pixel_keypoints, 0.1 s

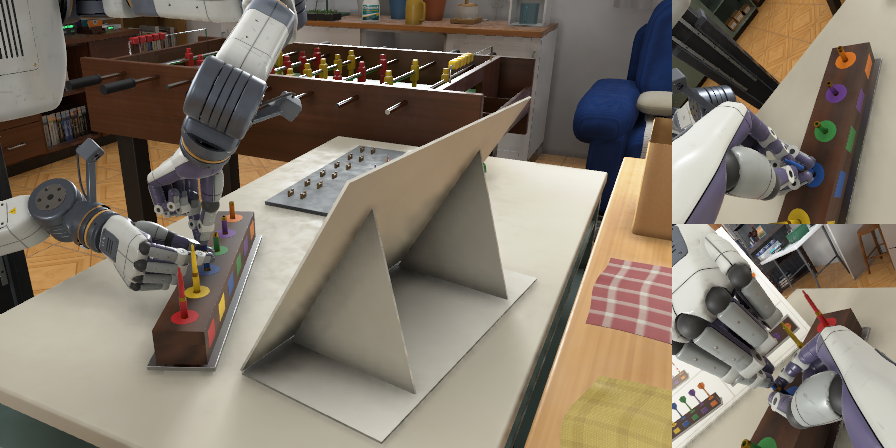R -176 42 853, 94 18 28, 19 39 -90, 0, tips 16 38 124, 17 54 125, 7 45 63, -10 43 56, -22 41 51. L -178 11 839, 0 92 39, 68 28 -68, 0, tips 14 -41 124, 16 -54 125, 7 -44 66, -10 -42 58, -21 -41 53. Base. Camera 448, 0 -92 -40

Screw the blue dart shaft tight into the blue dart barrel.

R273523499t501511496i501491497m500500500r500499500l501500500 L357378500368514499364506502t502494499i501506498m500500500r500501501l500500500
